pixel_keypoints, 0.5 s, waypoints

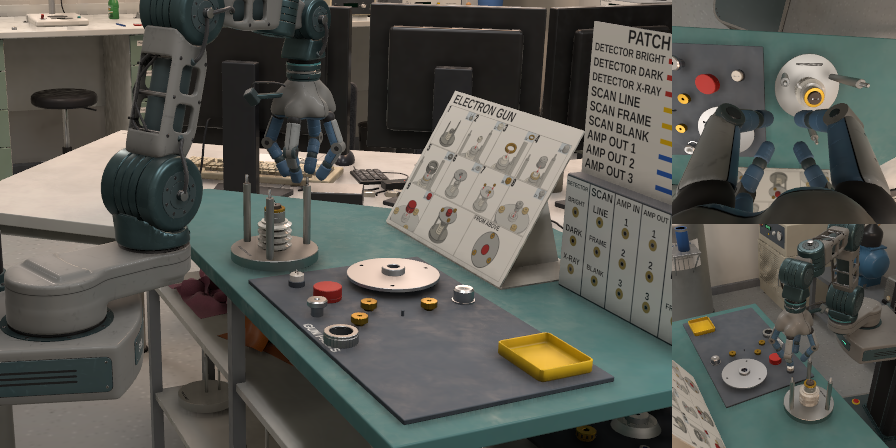R -57 -96 1857, -1 96 29, 31 -27 91, 45, tips 0 -32 157, 32 0 157, 0 32 157, -32 0 158. Base. Camera 625, 2 -96 -29

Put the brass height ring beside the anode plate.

R438310519430415517446403519t500500500i500500500m500500500r500500500 B500500500
